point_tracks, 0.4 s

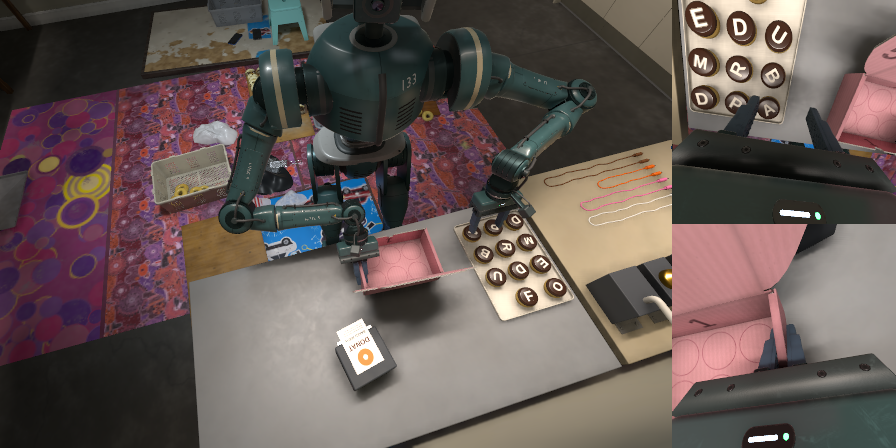R 76 161 943, 15 93 34, -98 19 -9, 9. L 415 4 894, 8 66 75, -97 22 -8, 66. Base. Camera 946, -2 -48 -88
0: (355.7, 240.9, 0.902)
1: (365.8, 277.2, 0.944)
2: (356.2, 279.3, 0.941)
10: (497.5, 192.8, 0.804)
11: (470.2, 227.9, 0.890)
12: (499.4, 221.1, 0.897)
base: (0.000, 0.000, 0.000)

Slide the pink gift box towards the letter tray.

0: (355.5, 240.8, 0.902)
1: (364.4, 277.5, 0.944)
2: (357.4, 279.0, 0.942)
10: (497.4, 192.8, 0.804)
11: (470.1, 227.9, 0.890)
12: (499.3, 221.1, 0.897)
base: (0.001, 0.031, -0.007)
